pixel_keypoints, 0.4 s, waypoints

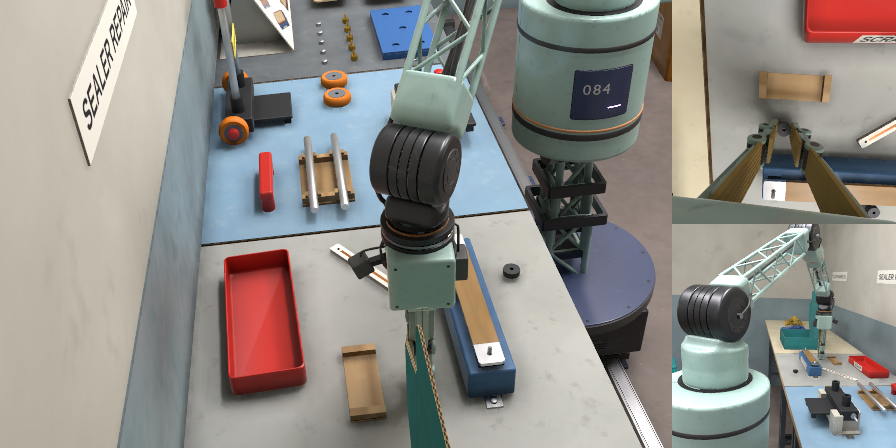R 119 201 1136, 8 80 60, 0 -60 80, 25. Camera 1684, -8 -80 -59

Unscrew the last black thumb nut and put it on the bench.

R583625505585745497582694511
